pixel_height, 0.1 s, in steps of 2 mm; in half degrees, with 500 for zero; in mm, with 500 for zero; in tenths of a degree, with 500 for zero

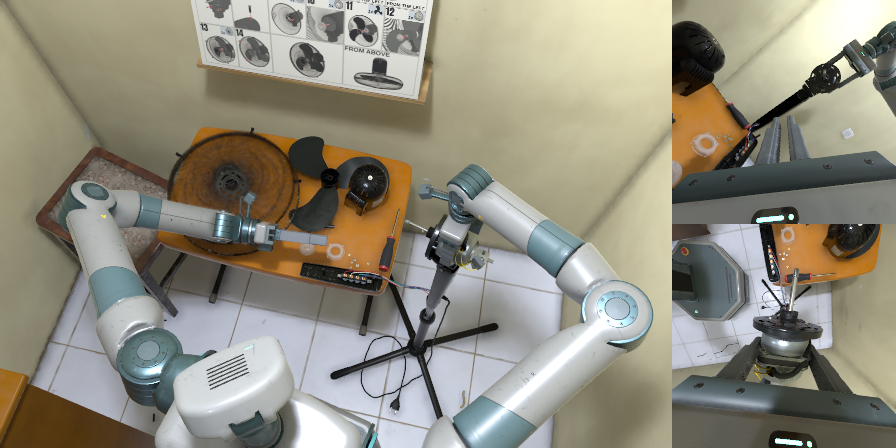R 231 1274 563, 3 100 -1, 50 -1 87, 81. L -76 1415 641, 99 11 -11, 4 -88 -47, 13. Base. Camera 2259, -3 90 44, 100 3 0

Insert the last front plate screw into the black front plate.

R453243493500500500490 L301253403449474506500 B500500500
